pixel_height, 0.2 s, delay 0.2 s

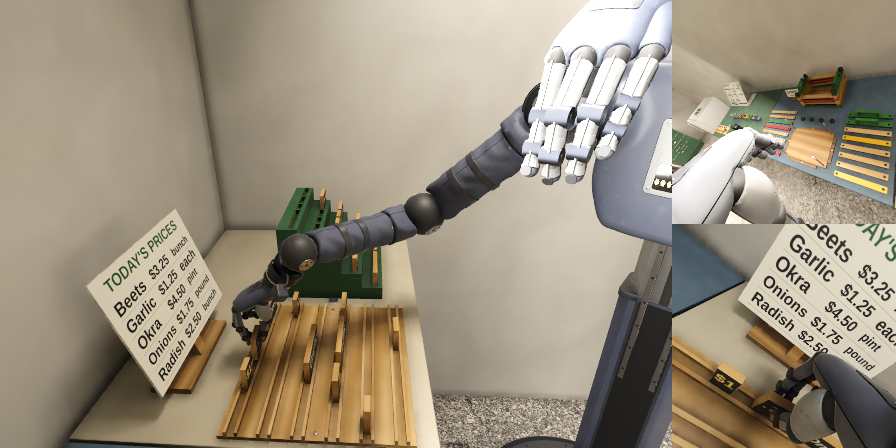R -190 572 698, 0 100 0, -100 0 8, 8, tips 15 34 124, 24 57 126, 7 58 125, -10 40 65, -21 39 58. L 201 97 361, 0 100 0, 72 0 69, 96, tips 15 12 123, 21 -106 124, 4 -106 125, -13 -107 122, -28 -104 102. Base. Camera 633, -1 41 91, 100 3 0

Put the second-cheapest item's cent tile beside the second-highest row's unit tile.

R263295140500500500492t501514495i498492497m499493496r500500496l501501496 L565148536
